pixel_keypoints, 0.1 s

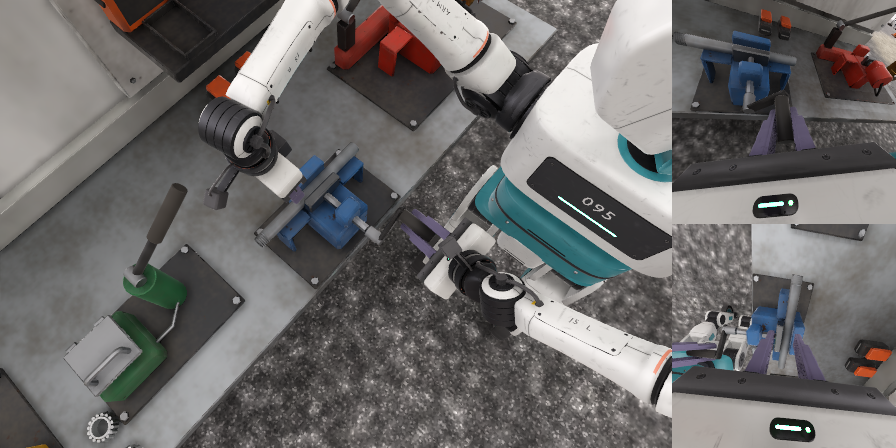R -87 -65 773, 16 20 97, -74 -62 25, 36. L 152 -2 834, -35 -43 83, 60 -78 -15, 24. Camera 944, -3 -34 -94

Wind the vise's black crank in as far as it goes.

R430412501 L612540556585487550573509549
